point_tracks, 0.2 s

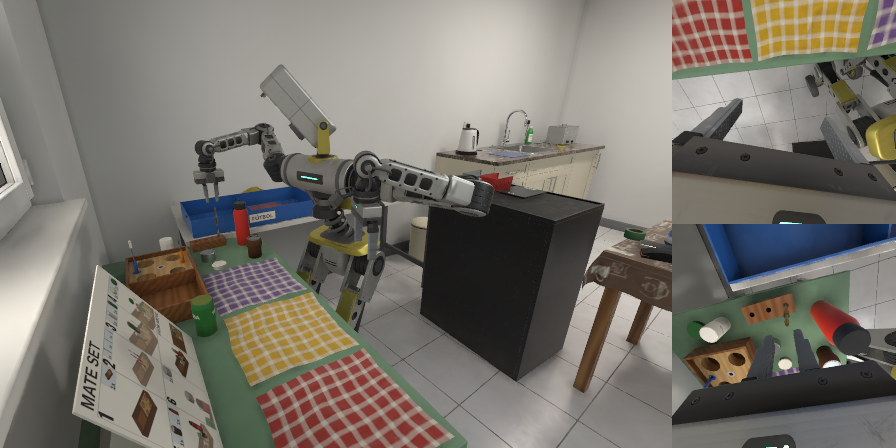R -519 -105 1370, 1 94 35, 85 -19 49, 28. L 75 55 849, 1 94 35, -21 -34 92, 110. Base. Camera 592, -1 -94 -35
0: (207.2, 169.6, 1.329)
1: (205.3, 198.9, 1.359)
2: (217.1, 197.2, 1.382)
10: (364.9, 199.7, 0.807)
11: (357.0, 234.8, 0.909)
12: (371.5, 254.8, 0.789)
base: (0.000, 0.000, 0.000)

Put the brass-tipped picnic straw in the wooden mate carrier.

0: (209.0, 174.6, 1.345)
1: (207.2, 203.4, 1.375)
2: (218.8, 201.6, 1.399)
10: (364.8, 199.7, 0.807)
11: (356.9, 234.9, 0.909)
12: (371.4, 254.8, 0.789)
